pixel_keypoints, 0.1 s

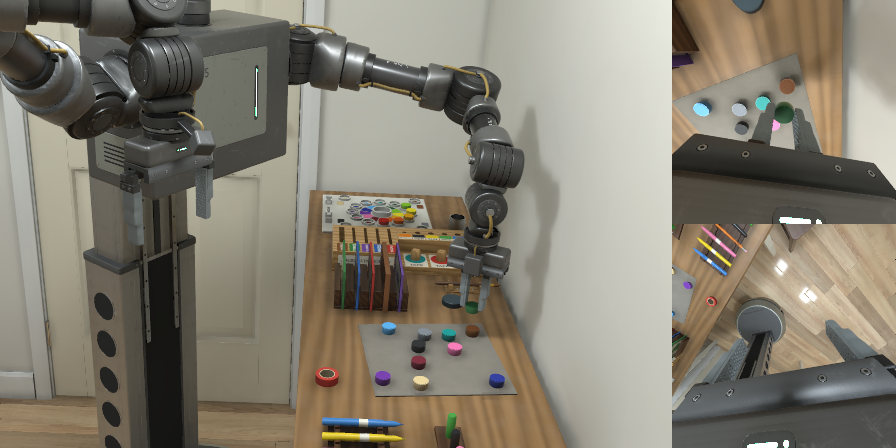R -221 -4 1073, -5 92 39, -59 29 -75, 110. L 271 153 1583, -5 92 39, 89 21 -40, 26. Base. Camera 833, 5 -92 -39

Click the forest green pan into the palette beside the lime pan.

R334365501370474501299515501 L634508531632589533622586527
